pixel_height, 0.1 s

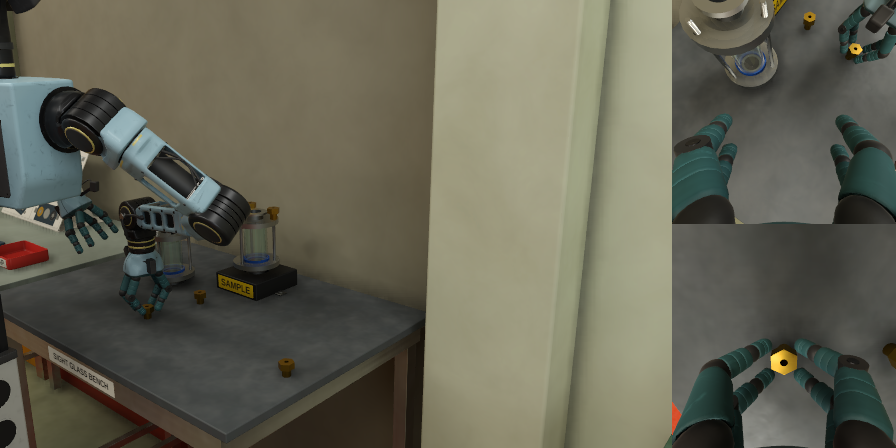R -440 585 1408, 0 100 0, 76 0 64, 22, tips 19 -20 130, 19 19 130, -19 19 130, -19 -18 130. L -614 482 1605, 52 85 -9, -16 -1 -99, 108, tips 19 62 131, 19 -62 131, -19 -62 131, -19 62 131. Base. Camera 617, 0 27 96, 100 0 0

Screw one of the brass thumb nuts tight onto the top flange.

R146304031500500500503t500499500i500502501m500502501r500498501 L096237135500500500501t500500500i500500499m500500499r500500500 B500500500
